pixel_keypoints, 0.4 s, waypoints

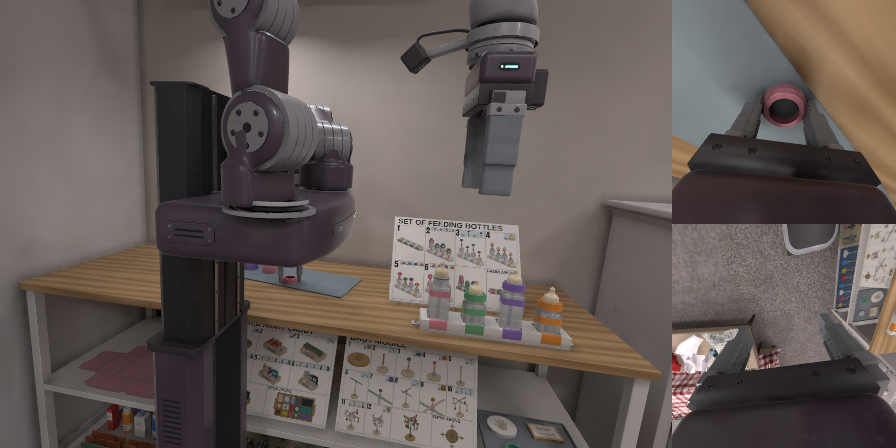R 164 -48 403, -5 98 17, 18 -16 97, 94. L -168 200 1326, -5 98 17, -95 1 -30, 56. Base. Camera 455, 5 -98 -17

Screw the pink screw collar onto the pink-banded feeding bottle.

R660263501 L456523495446573496464571494 B500500500
